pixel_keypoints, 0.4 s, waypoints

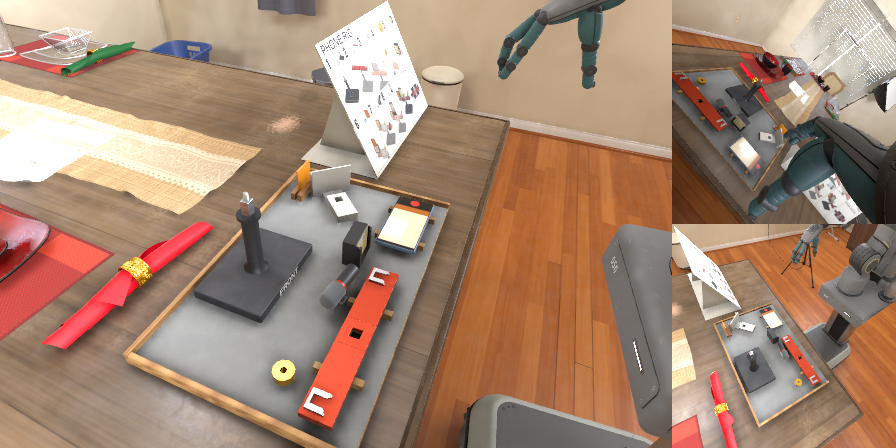R 264 -187 524, -2 77 64, -95 -22 23, 81, tips 13 -10 103, 18 89 104, 3 90 105. Base. Camera 515, 2 -77 -64

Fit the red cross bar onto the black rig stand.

R740126508747285506662270507 B577467500
